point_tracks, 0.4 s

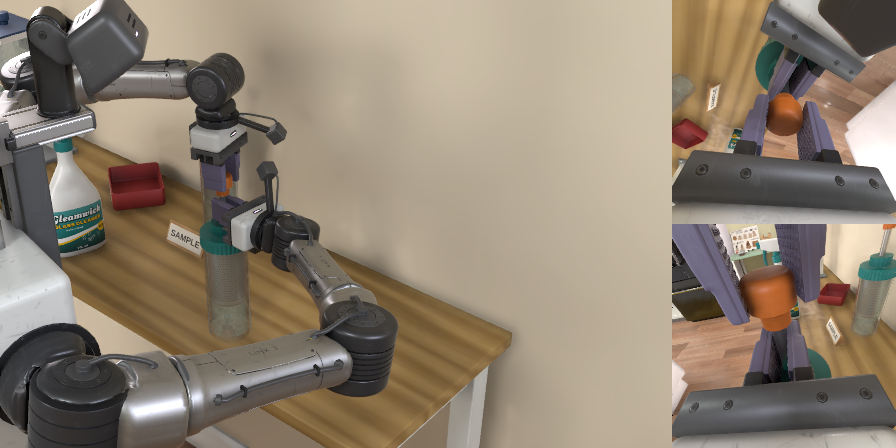R -193 -28 1633, -74 -35 58, 67 -37 64, 11. L -191 -77 1603, -1 86 51, -42 46 -78, 32. Base. Camera 1061, 1 -86 -51
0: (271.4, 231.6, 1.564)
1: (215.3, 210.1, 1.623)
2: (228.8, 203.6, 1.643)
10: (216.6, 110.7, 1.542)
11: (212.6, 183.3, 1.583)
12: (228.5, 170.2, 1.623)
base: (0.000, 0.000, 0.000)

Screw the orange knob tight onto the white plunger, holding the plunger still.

0: (271.4, 231.6, 1.564)
1: (217.7, 208.9, 1.627)
2: (226.5, 204.7, 1.639)
10: (217.3, 111.0, 1.543)
11: (214.8, 177.4, 1.603)
12: (226.8, 176.8, 1.605)
